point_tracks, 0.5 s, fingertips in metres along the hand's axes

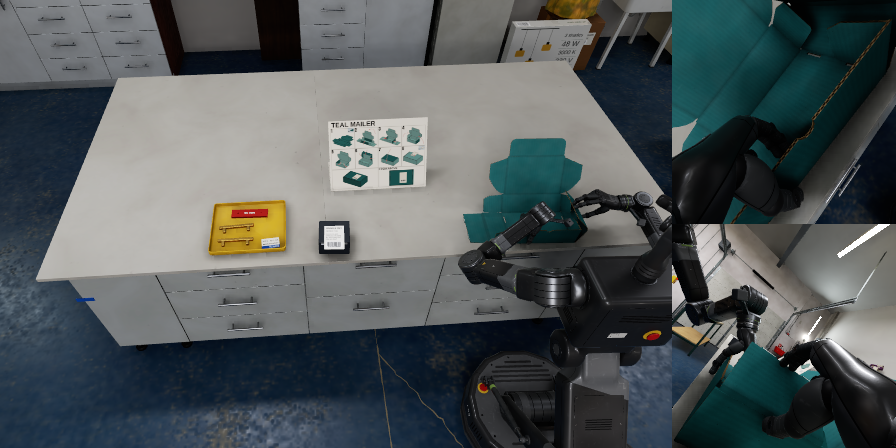R 960 -51 1829, -80 38 47, -60 -52 -60, 70, tips 15 9 126, 24 92 126, 7 96 126, -10 42 58, -22 41 53. L 770 49 1858, -4 75 66, -31 62 -72, 47, tips 15 -15 125, 23 -76 125, 6 -76 125, -10 -41 64, -22 -39 59. Base. Camera 1466, 0 -65 -76
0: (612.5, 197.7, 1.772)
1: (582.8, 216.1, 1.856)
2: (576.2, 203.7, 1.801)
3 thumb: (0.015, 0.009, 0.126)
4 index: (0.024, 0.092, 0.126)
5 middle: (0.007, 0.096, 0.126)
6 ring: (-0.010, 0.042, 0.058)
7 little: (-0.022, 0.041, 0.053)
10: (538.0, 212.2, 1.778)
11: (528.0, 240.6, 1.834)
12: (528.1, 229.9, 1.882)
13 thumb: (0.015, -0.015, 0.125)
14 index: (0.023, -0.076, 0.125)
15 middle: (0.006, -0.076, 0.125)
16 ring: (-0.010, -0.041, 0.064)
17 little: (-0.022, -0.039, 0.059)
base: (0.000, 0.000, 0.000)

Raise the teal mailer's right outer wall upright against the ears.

0: (608.7, 200.7, 1.798)
1: (577.0, 214.7, 1.859)
2: (574.2, 207.6, 1.844)
3 thumb: (0.017, 0.041, 0.120)
4 index: (0.023, 0.074, 0.126)
5 middle: (0.006, 0.073, 0.122)
6 ring: (-0.010, 0.042, 0.057)
7 little: (-0.021, 0.041, 0.052)
10: (537.2, 215.0, 1.787)
11: (527.1, 243.5, 1.838)
12: (527.1, 233.5, 1.887)
14 index: (0.023, -0.073, 0.125)
17 little: (-0.021, -0.039, 0.058)
